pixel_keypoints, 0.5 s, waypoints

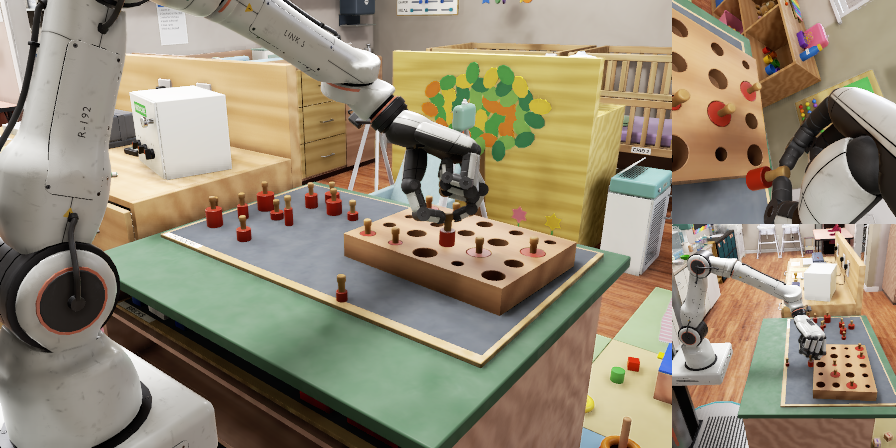R 189 0 961, 14 99 1, 99 -14 8, 2, tips 24 49 154, 26 80 156, 9 64 89, -15 60 80, -31 59 72. Base. Camera 494, -3 -94 -35

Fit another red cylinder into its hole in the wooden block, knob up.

R594360676600452677608450677t500507498i501493497m500500500r500500499l501500500 B500500500
